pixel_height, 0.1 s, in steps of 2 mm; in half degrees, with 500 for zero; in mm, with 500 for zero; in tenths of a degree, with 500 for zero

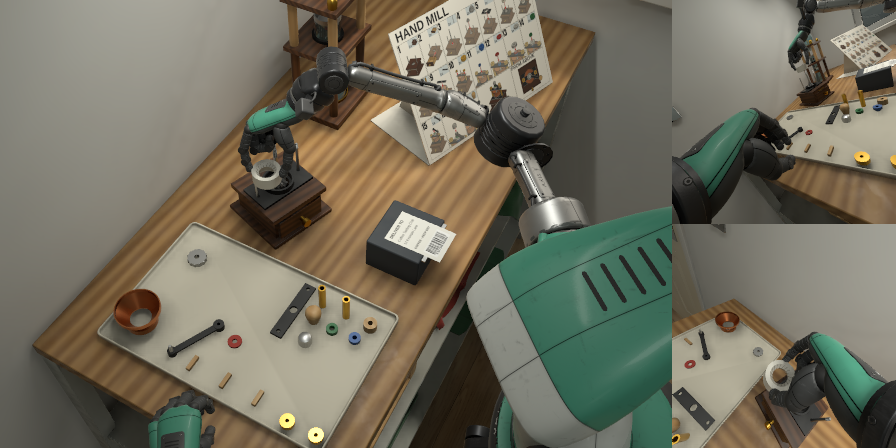R -130 936 881, -7 96 -28, -97 0 24, 30, tips 15 16 124, 14 78 125, 6 45 63, -10 43 56, -22 41 51. L -202 1036 453, 13 83 54, 20 51 -84, 16, tips 15 -32 124, 21 -62 125, 4 -62 125, -13 -63 122, -28 -65 109. Base. Camera 2004, -1 78 63, 100 1 0

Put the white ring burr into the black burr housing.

R268138545500499500485t502522496i503478496m500500500r500499500l500500500 L206420484500500500501t500500500i500500500m500499500r500499500l500501500 B500500500
